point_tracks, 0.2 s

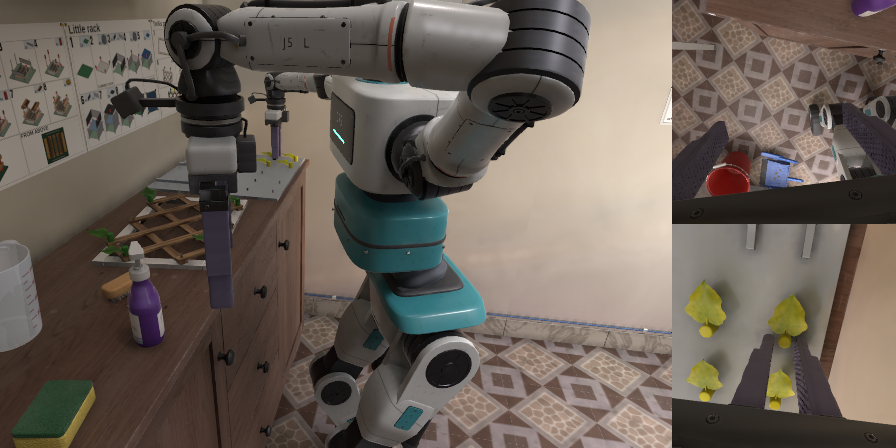R -219 -257 1722, -4 91 42, 13 -41 90, 23. L -139 50 573, -4 91 42, -20 -42 89, 128. Base. Camera 529, 4 -91 -42
0: (275.1, 120.4, 1.672)
1: (274.0, 154.7, 1.703)
2: (277.0, 151.4, 1.742)
10: (214.6, 170.5, 0.522)
11: (222.1, 237.2, 0.638)
12: (220.6, 298.1, 0.507)
base: (0.000, 0.000, 0.000)

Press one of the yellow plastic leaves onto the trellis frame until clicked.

0: (275.1, 121.8, 1.674)
1: (274.1, 156.0, 1.705)
2: (277.0, 152.7, 1.744)
